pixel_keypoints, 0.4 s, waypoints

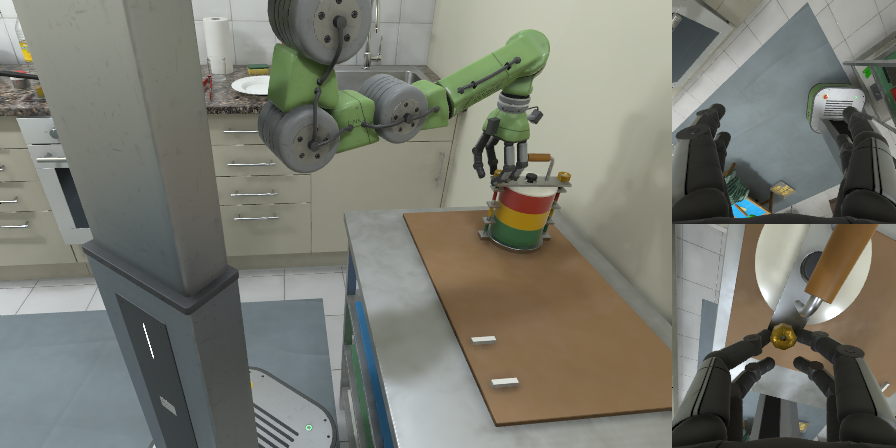R 351 -109 973, -3 83 55, 47 50 -73, 23, tips 18 -20 147, 18 20 147, -18 19 146, -18 -19 146. L -463 -338 1262, -3 83 56, 83 33 -44, 126, tips 18 74 147, 18 -74 147, -18 -74 147, -18 74 147. Base. Camera 629, 3 -83 -56

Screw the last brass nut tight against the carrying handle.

R669346505653420499659428510t500509497i500489496m500490497r500511497 L331259500356331500322315500 B500500500
